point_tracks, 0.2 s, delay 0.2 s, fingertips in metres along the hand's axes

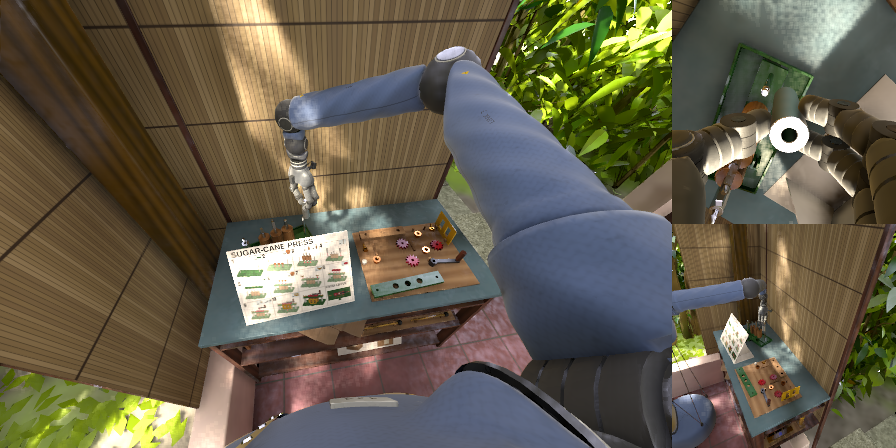R -133 -90 940, 0 69 73, 75 48 -45, 18, tips 0 -20 176, 15 21 178, -15 20 177. Base. Head -13 46. Camera 869, 0 -69 -72
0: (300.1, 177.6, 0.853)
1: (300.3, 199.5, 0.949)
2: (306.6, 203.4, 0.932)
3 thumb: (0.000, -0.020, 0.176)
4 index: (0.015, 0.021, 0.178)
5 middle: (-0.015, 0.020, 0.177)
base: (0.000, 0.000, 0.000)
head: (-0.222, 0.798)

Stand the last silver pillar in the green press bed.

0: (298.3, 178.1, 0.853)
1: (299.8, 200.6, 0.946)
2: (303.6, 203.1, 0.935)
3 thumb: (0.000, -0.012, 0.173)
4 index: (0.015, 0.013, 0.176)
5 middle: (-0.015, 0.014, 0.175)
head: (-0.219, 0.798)
